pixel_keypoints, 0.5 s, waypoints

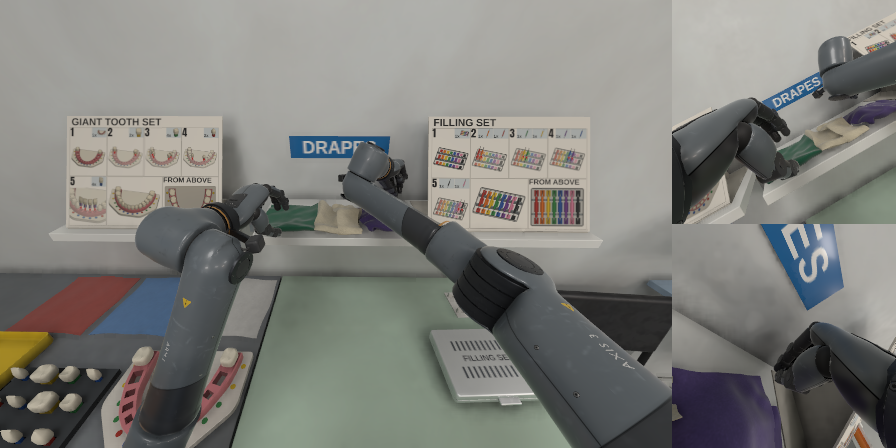R 178 -101 738, 44 63 64, 33 -78 53, 0, tips 17 40 123, 24 52 125, 6 50 124, -13 41 61. L -122 -13 522, 30 34 89, -8 94 -33, 40, tips 17 -18 123, 26 -75 125, 6 -75 125, -13 -41 66. Base. Head 0 30. Camera 1453, 0 -87 -50

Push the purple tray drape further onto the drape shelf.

R545405505557455508558448508t500503499i500498499m500500499r500500500 L406451499440508501444472497t500500500i500500500r500500500 B500500500
